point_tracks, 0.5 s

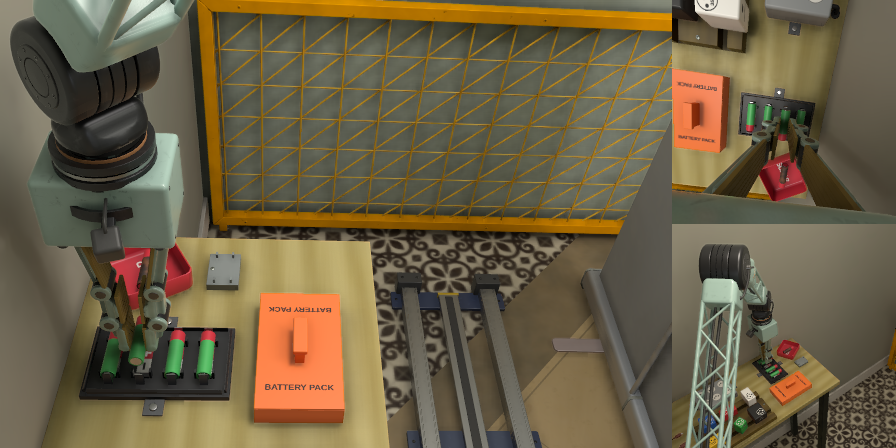R -220 115 798, -7 73 68, -100 -2 -7, 15. Camera 711, 6 -73 -68
0: (122.8, 250.4, 0.716)
1: (153.1, 326.4, 0.799)
2: (121.4, 326.0, 0.797)

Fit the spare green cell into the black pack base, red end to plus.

0: (125.4, 264.1, 0.730)
1: (148.4, 337.4, 0.812)
2: (130.4, 337.2, 0.811)
